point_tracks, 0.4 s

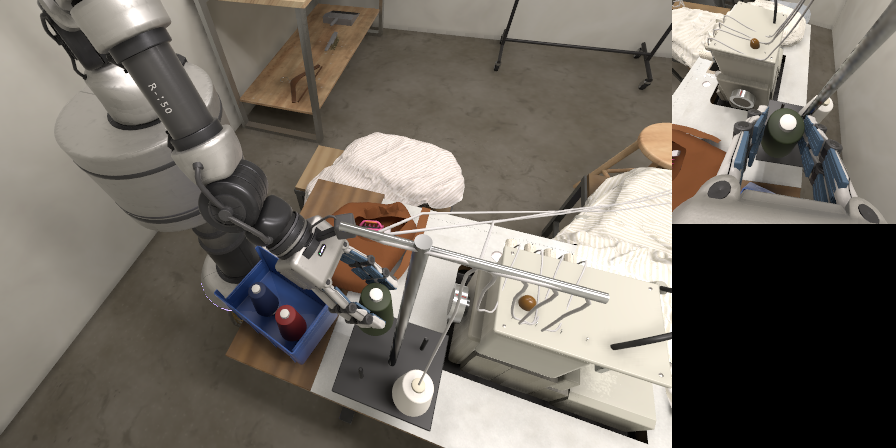R 56 116 521, 70 59 39, -38 78 -49, 53. Camera 810, -8 -56 -83
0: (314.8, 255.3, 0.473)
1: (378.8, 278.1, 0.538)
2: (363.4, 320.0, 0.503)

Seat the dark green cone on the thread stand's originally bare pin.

0: (320.0, 269.4, 0.506)
1: (379.0, 291.8, 0.568)
2: (366.4, 326.8, 0.537)
